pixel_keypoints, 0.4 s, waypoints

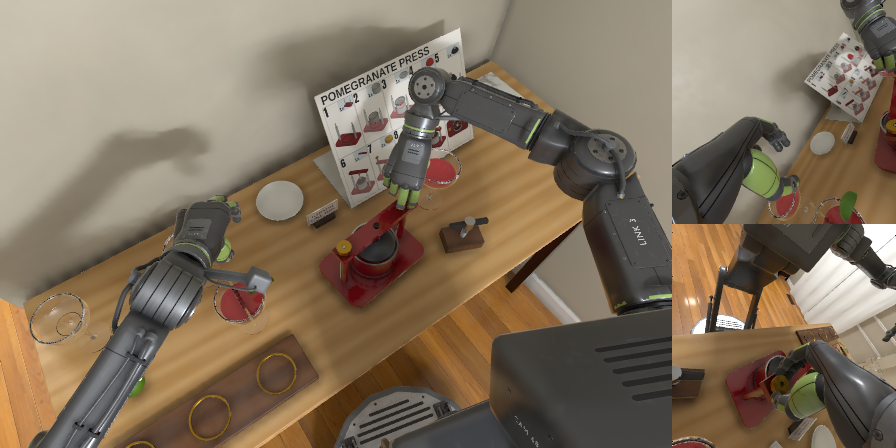R 150 -60 863, 0 49 87, -31 83 -46, 23, tips 15 28 124, 24 65 125, 6 66 125, -10 40 65, -21 39 59. L -177 19 695, 2 20 98, 0 98 -20, 44, tips 15 -18 124, 24 -77 125, 7 -76 125, -10 -41 66, -21 -40 59. Base. Camera 915, -2 -50 -87

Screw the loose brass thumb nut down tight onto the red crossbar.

R581399498576451490566456507t505541481i496478490m499478490r500500495l501501496 L371493500393544500395488500t500500500i500500500m500500500r500500500l500500500 B500500500
